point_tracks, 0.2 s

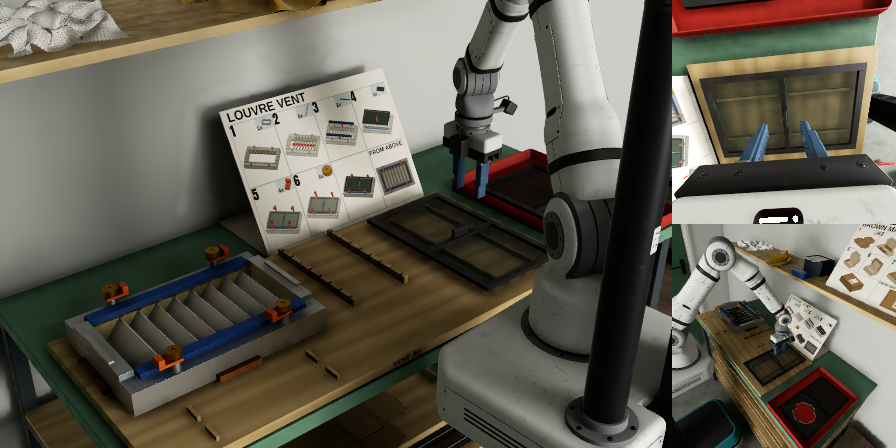R 258 -73 1692, 2 87 49, 61 37 -69, 45. Camera 886, -1 -88 -48
0: (471.9, 127.8, 1.634)
1: (456.5, 179.5, 1.715)
2: (480.8, 191.1, 1.670)

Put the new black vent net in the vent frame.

0: (458.3, 132.8, 1.614)
1: (443.0, 185.1, 1.695)
2: (467.4, 196.8, 1.650)
